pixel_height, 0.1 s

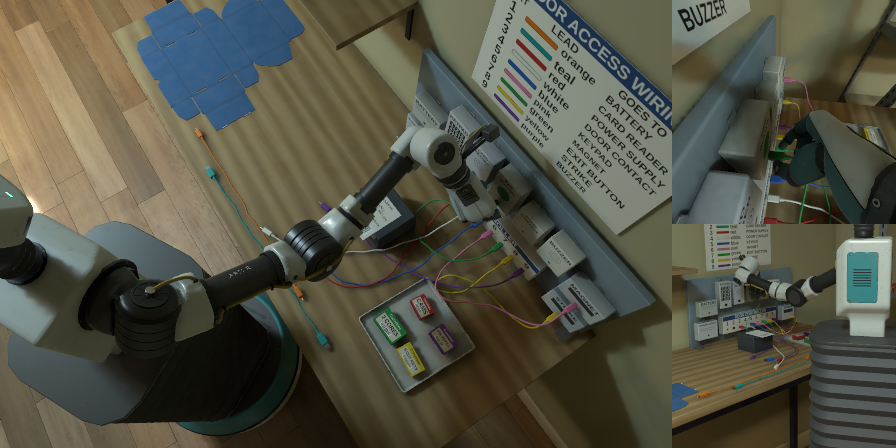R 289 1016 430, 47 85 24, 35 7 -93, 8, tips 14 31 124, 16 63 125, 6 44 68, -10 42 60, -22 40 55. Base. Camera 1216, -4 93 36, 100 5 0

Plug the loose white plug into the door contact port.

R483202219501495498501t501499500i499500500m500499503r500500502l501498503 B500500500
